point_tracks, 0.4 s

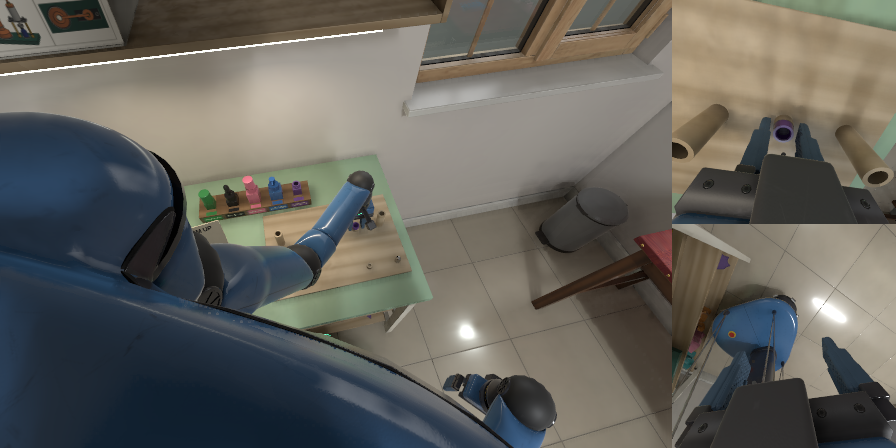R 304 398 647, 0 51 86, 82 49 -29, 94. L 69 3 993, 0 52 86, 98 -18 11, 34. Base. Head 30 59. Camera 891, 0 -51 -86
0: (494.2, 399.4, 0.544)
1: (445.5, 382.0, 0.664)
2: (493.7, 415.8, 0.631)
10: (357.2, 204.1, 0.891)
11: (362.4, 222.5, 0.996)
12: (347.3, 225.2, 0.990)
base: (0.000, 0.000, 0.000)
head: (0.525, 1.036)

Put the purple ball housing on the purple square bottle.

0: (494.1, 399.5, 0.544)
1: (445.4, 382.0, 0.664)
2: (493.6, 415.8, 0.631)
10: (357.0, 203.3, 0.888)
11: (360.2, 222.2, 0.992)
12: (349.4, 224.2, 0.988)
